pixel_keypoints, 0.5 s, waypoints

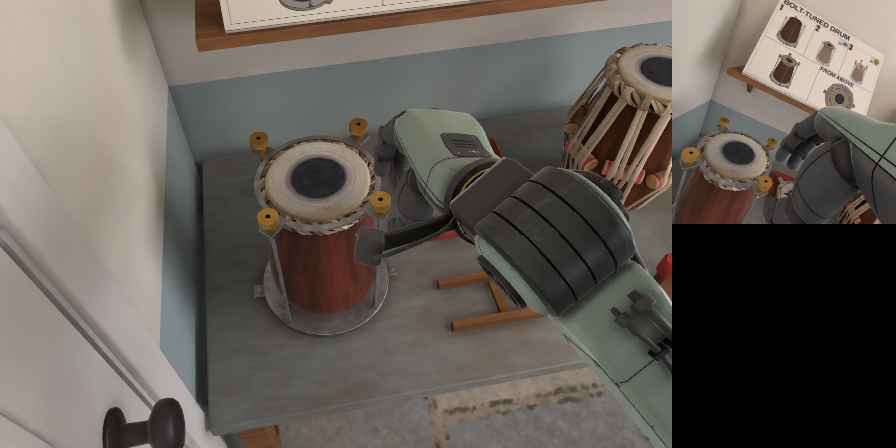R 63 -31 567, -18 33 93, -3 -94 33, 49, tips 19 22 148, 31 90 149, 8 91 149, -13 49 80. Base. Camera 795, -3 -61 -79

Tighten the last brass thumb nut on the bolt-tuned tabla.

R600377499561498501557415498t500500500i500499500m500500500r500500500 B500500500
